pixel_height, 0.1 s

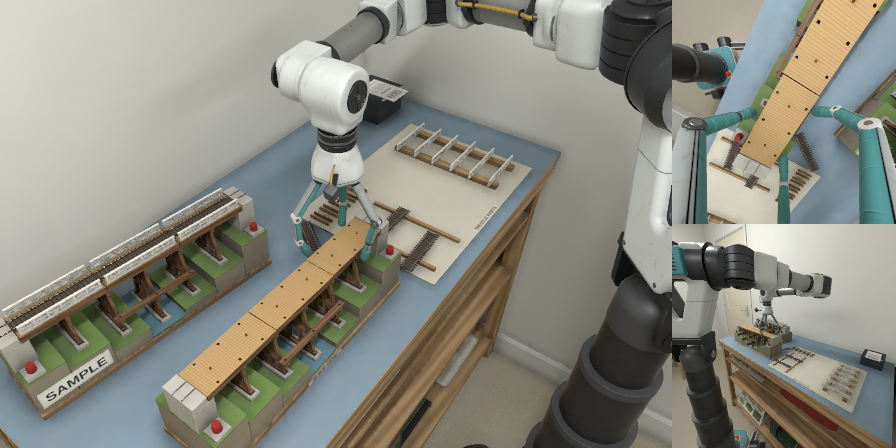R 6 670 724, 1 100 0, -80 1 59, 96, tips 0 -54 200, 48 27 200, -47 27 200. Base. Camera 817, 0 66 75, 100 0 0

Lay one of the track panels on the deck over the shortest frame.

R337241148500500500497t500502499i500500500m500500500 B500500500
